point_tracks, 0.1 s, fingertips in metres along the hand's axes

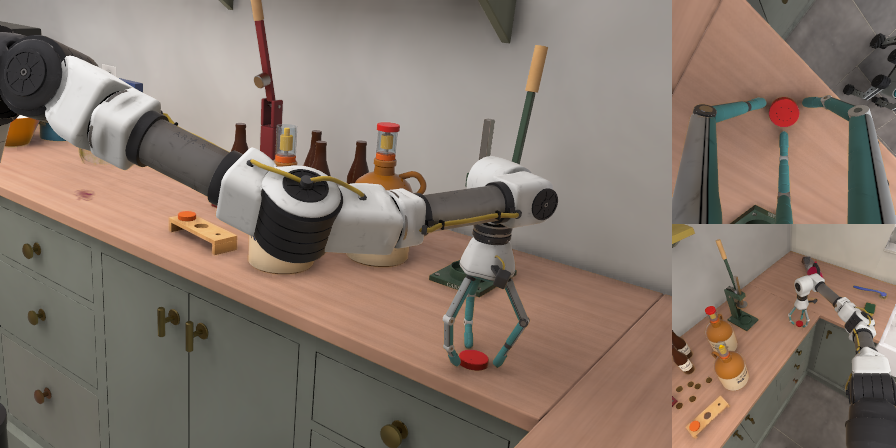R 229 214 1205, -7 94 33, -89 -20 41, 64, tips 0 -38 200, 33 19 199, -33 19 199. Camera 598, 7 -94 -33
0: (483.2, 286.2, 1.166)
1: (498.4, 359.6, 1.188)
2: (449.4, 345.7, 1.222)
3 thumb: (0.000, -0.038, 0.200)
4 index: (0.033, 0.019, 0.199)
5 middle: (-0.033, 0.019, 0.199)

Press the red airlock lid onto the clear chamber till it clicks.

0: (482.2, 290.0, 1.168)
1: (497.6, 363.1, 1.191)
2: (448.7, 349.2, 1.224)
4 index: (0.034, 0.019, 0.200)
